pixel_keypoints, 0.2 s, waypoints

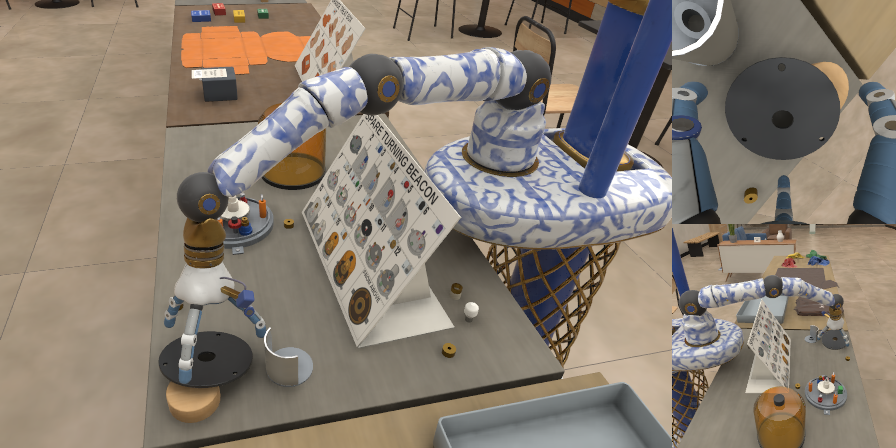R -214 196 840, -7 94 34, -91 8 -41, 142, tips 0 -93 140, 80 46 140, -80 46 140. Base. Camera 722, 4 -80 -60

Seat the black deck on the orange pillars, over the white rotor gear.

R370588504418673505319699505t500500500i499499501m502499501 B500500500
